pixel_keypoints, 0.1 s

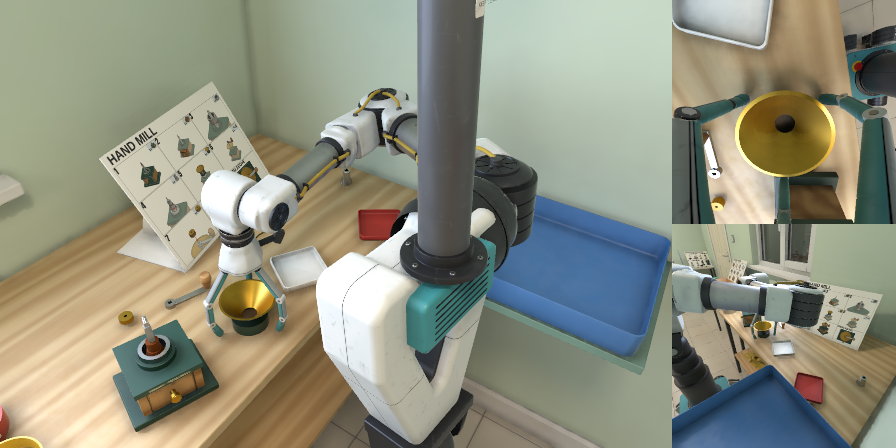R -172 184 1021, 0 79 62, 10 61 -78, 117, tips 0 -65 199, 56 32 199, -56 33 200. Base. Camera 788, 0 -79 -61

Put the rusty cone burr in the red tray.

R407570500415596504413680495t500495501i505503500m495503500 B500500500
